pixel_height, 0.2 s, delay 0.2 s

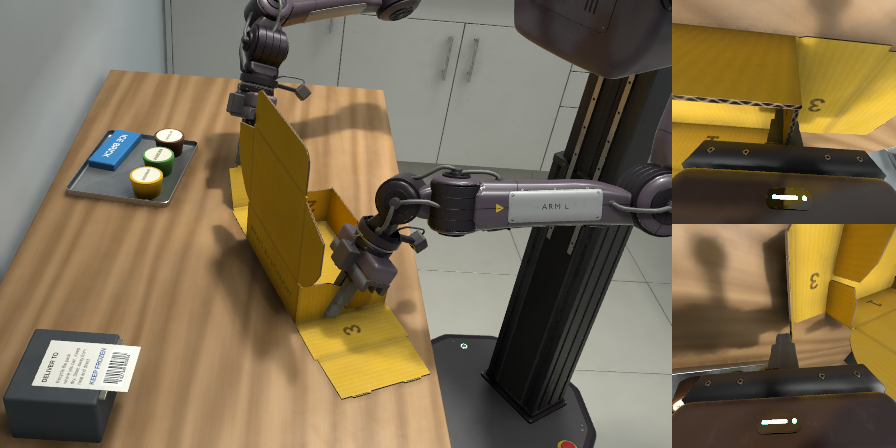R -103 710 1169, -13 86 -48, 38 -41 -83, 0. L 68 765 844, -41 90 -18, 41 0 -91, 2. Base. Camera 784, 6 58 81, 100 -10 0

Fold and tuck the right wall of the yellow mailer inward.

R247176053488501497500 L331310009500500500498
